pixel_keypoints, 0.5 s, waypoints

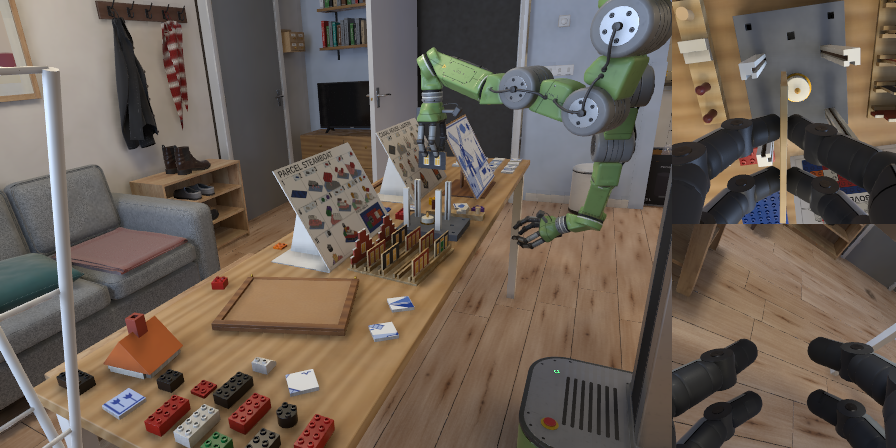R 675 40 1663, -64 23 74, 32 -79 52, 29, tips 18 -23 147, 18 22 147, -18 22 147, -18 -22 147. L 292 -217 1370, 7 94 33, -61 30 -73, 0, tips 19 6 146, 18 -8 146, -18 -7 146, -18 7 146. Base. Camera 1278, -7 -94 -34

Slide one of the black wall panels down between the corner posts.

R712504500680525498681505502t500500500i500500500m500500500r500500500 L598347524597406524599404525t500484491i500523487m500524486r500478487 B500500500
